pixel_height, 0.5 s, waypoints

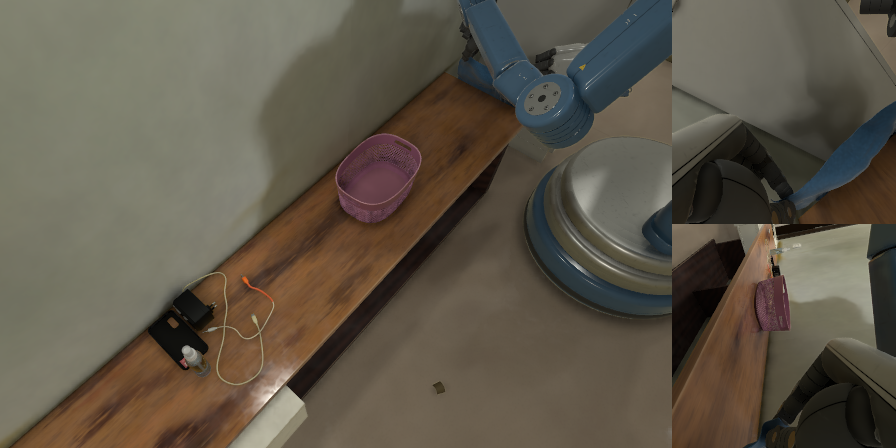R 559 912 1090, -56 68 48, -78 -24 -57, 0, tips 22 55 178, 23 75 179, 9 64 89, -15 61 80, -31 59 72. L 406 909 1221, -18 97 18, -66 1 -75, 0, tips 18 -63 173, 23 -83 176, 9 -64 88, -15 -61 80, -31 -59 72. Camera 1038, 0 84 55, 100 1 0

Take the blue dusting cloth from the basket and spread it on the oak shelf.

R491131052491473489500t502527490i505473489m500500500r500501500l501499500 L434101053503500497500t505487495i502515495m500500500r500500500l501500501
